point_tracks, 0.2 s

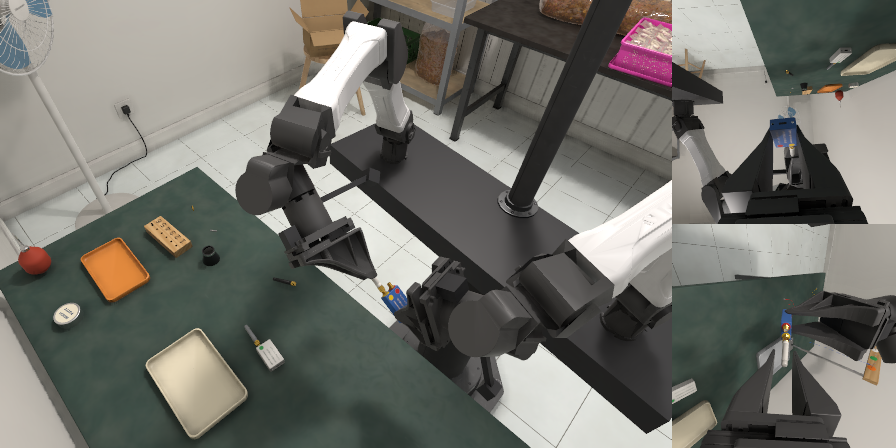R 47 72 644, 46 89 3, 37 -17 -91, 22. L 108 132 645, -66 -17 73, -68 55 -49, 29. Camera 741, 1 -67 -74
0: (329.7, 199.9, 0.641)
1: (360.0, 271.3, 0.663)
2: (372.3, 269.6, 0.624)
10: (477.7, 338.7, 0.557)
11: (396.3, 320.4, 0.634)
12: (415.6, 299.6, 0.657)

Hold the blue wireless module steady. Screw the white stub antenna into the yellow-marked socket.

0: (324.8, 202.4, 0.650)
1: (356.9, 274.2, 0.659)
2: (375.5, 264.7, 0.631)
10: (477.7, 338.8, 0.557)
11: (397.2, 319.5, 0.635)
12: (414.8, 300.6, 0.656)
